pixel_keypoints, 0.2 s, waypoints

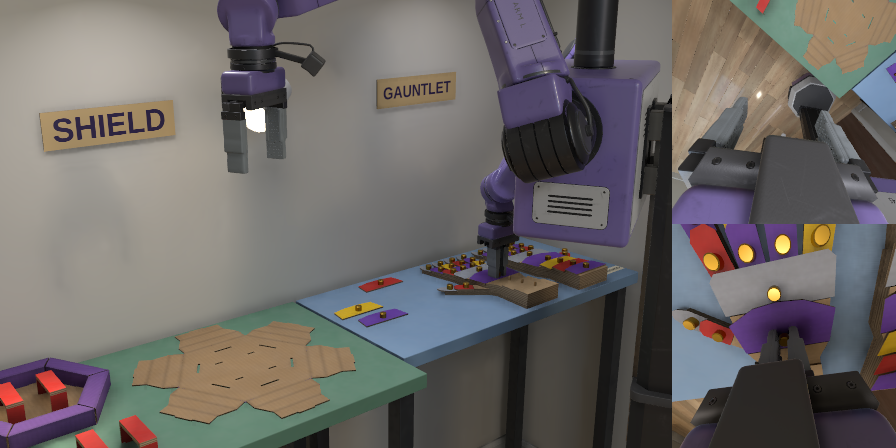R 388 113 1882, 2 96 28, 80 -18 56, 15. L -111 -95 1109, 2 96 28, 44 -26 86, 94. Base. Camera 687, -2 -96 -28

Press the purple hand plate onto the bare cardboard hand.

R661498500653572499665566501 L417271500 B500500500
